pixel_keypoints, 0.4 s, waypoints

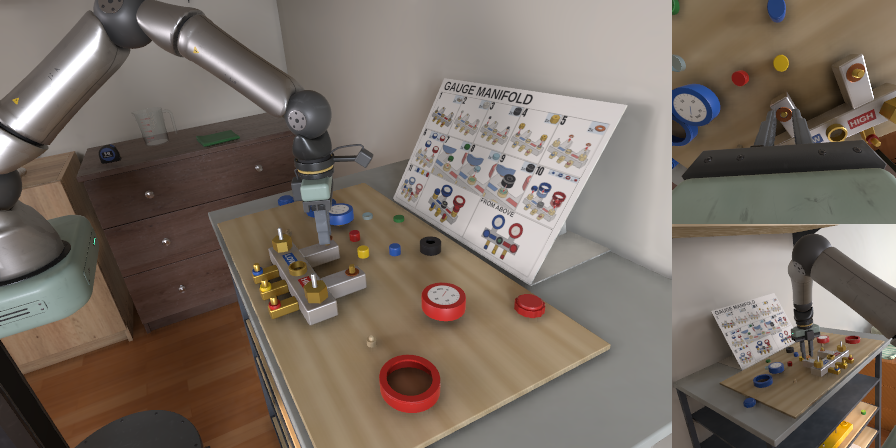R -21 18 781, 11 88 46, -3 47 -88, 23. Camera 439, -11 -88 -46

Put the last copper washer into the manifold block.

R480428503488509499488523506
